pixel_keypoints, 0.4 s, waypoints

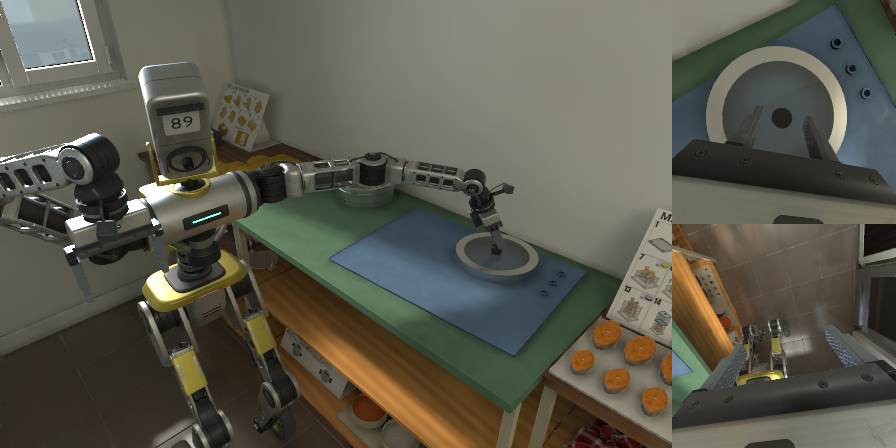R -343 90 761, 4 87 49, -78 33 -53, 110. L 483 45 1383, 47 77 43, 0 49 -87, 56. Base. Camera 1641, -4 -87 -49

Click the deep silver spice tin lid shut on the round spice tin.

R272484500 L645487511
